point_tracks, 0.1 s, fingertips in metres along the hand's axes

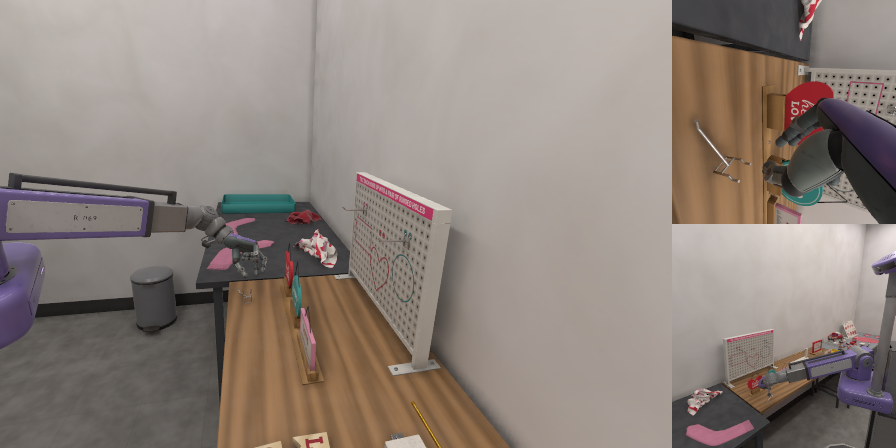R -276 156 1073, 35 87 -36, 78 -5 63, 30, tips 21 30 122, 21 68 123, 4 83 123, -8 25 75, -17 29 66. Base. Camera 567, 6 -96 -29
0: (241.2, 238.5, 1.117)
1: (242.8, 272.1, 1.058)
2: (257.3, 270.0, 1.089)
3 thumb: (0.021, 0.030, 0.122)
4 index: (0.021, 0.068, 0.123)
5 middle: (0.004, 0.083, 0.123)
6 ring: (-0.008, 0.025, 0.075)
7 little: (-0.017, 0.029, 0.066)
base: (0.000, 0.000, 0.000)

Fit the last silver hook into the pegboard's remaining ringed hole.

0: (240.5, 243.7, 1.118)
1: (240.0, 277.8, 1.057)
2: (254.8, 276.0, 1.086)
